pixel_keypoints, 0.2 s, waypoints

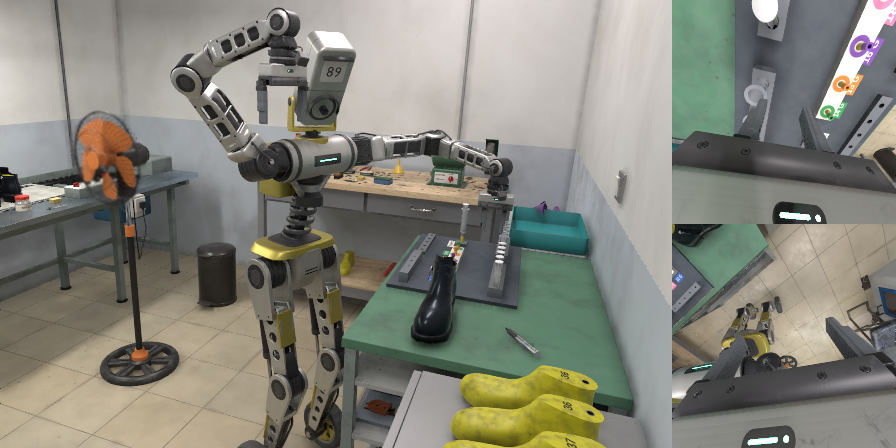R -125 -251 1216, -3 96 28, -67 19 -72, 110. L 530 15 1744, -4 96 28, -94 -13 33, 46. Base. Camera 624, 4 -96 -28

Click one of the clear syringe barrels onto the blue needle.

R447261500 L670453489655503489675507489
